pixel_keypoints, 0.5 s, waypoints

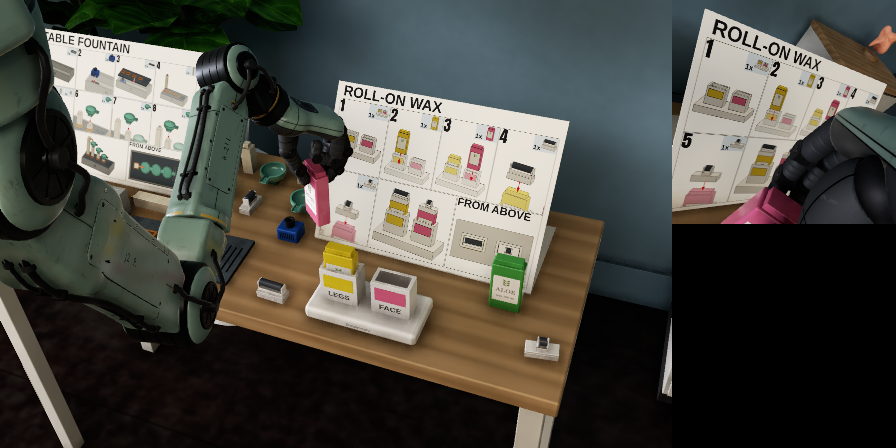R -34 -85 1264, 6 77 64, 90 -32 30, 18, tips 20 38 148, 31 75 150, 8 75 150, -13 51 67. Camera 967, -6 -77 -64

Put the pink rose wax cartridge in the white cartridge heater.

R514330446513434448523424450t503530488i498485495m499484493r500500500
